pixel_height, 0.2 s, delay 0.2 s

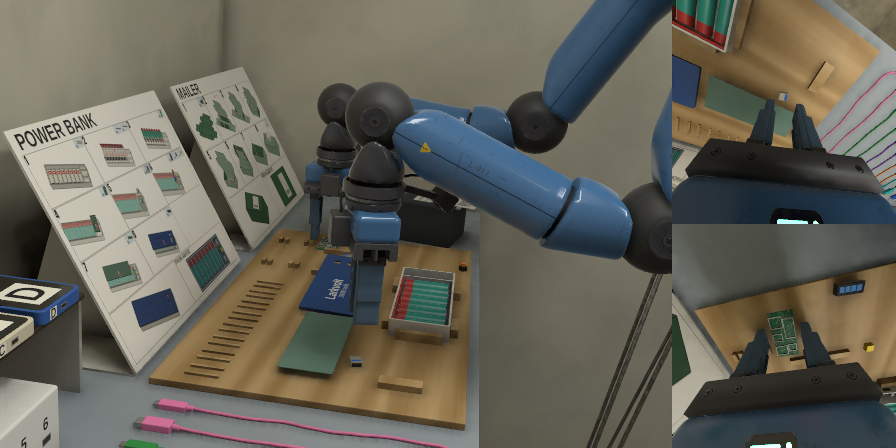R 21 409 1360, 0 100 0, 98 0 -20, 46. L 57 352 884, 0 100 0, 12 0 -99, 27. Base. Camera 435, 2 28 96, 100 -7 0

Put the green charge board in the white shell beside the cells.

R330236021501500501483 B500500500
